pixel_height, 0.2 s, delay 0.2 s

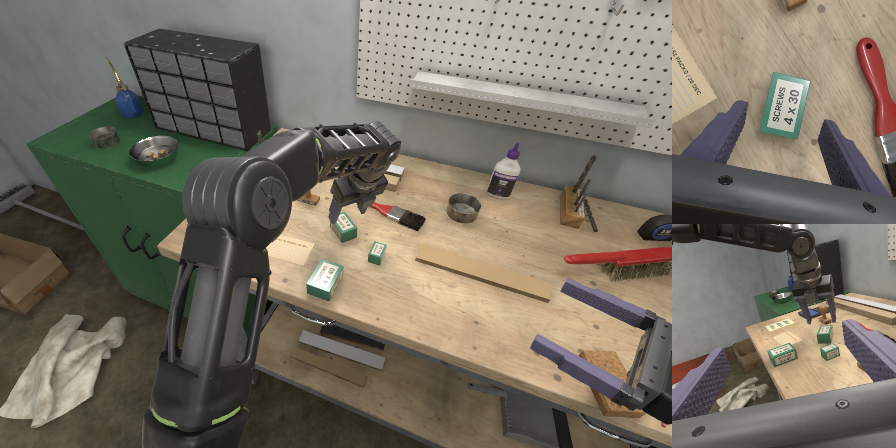R 309 444 277, -74 7 66, 66 -1 75, 110. L 28 597 658, -18 93 33, 89 1 46, 70. Camera 684, 0 69 72, 100 0 0

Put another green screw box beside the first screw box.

R558315240 L345216063501501500500
